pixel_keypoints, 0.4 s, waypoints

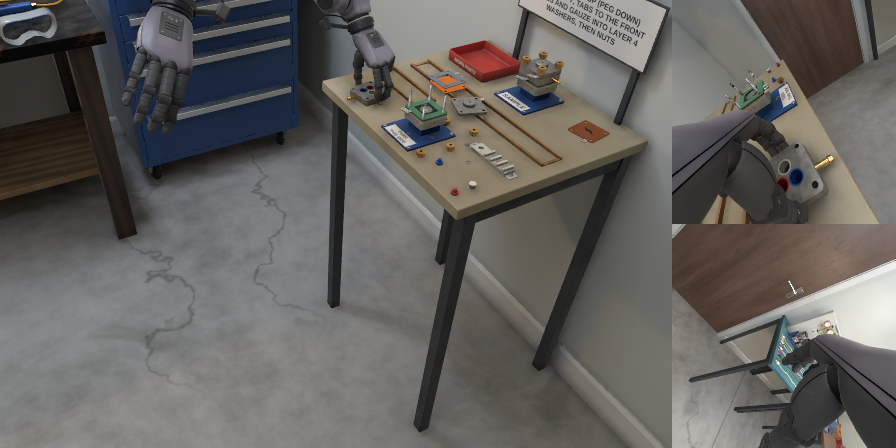R -268 -173 949, -46 80 38, 34 56 -76, 96, tips 15 -12 123, 26 105 124, 5 106 125, -16 106 122, -40 102 103. L 81 -325 1544, -2 76 65, -61 -53 59, 64, tips 14 -6 125, 24 -85 126, 5 -86 125, -11 -40 59, -27 -38 54. Base. Camera 797, 3 -75 -66

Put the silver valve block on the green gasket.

R350215500 L537204478525267477543285481t502470496i499517499m500514498r500499498l500499498 B500500500
